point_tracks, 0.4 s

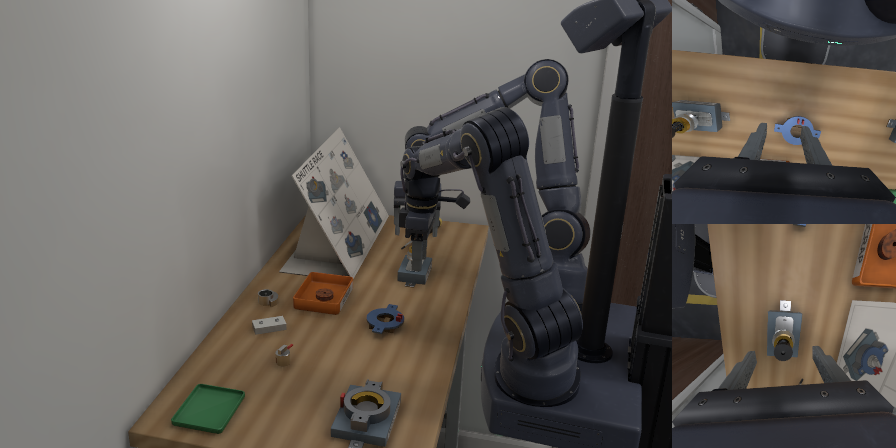R 197 16 1878, 1 92 40, -99 -4 12, 80. L 181 77 1667, 1 92 40, -27 39 -88, 48. Base. Camera 1737, 0 -92 -40
0: (416.9, 183.6, 1.829)
1: (435.8, 230.3, 1.872)
2: (394.8, 228.5, 1.883)
10: (420.4, 207.5, 1.619)
11: (415.5, 265.2, 1.637)
12: (421.0, 251.9, 1.697)
base: (0.000, 0.000, 0.000)

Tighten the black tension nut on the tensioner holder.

0: (433.1, 156.5, 1.839)
1: (451.5, 203.6, 1.881)
2: (410.6, 201.9, 1.894)
10: (420.4, 207.5, 1.619)
11: (415.4, 265.2, 1.637)
12: (420.9, 251.9, 1.697)
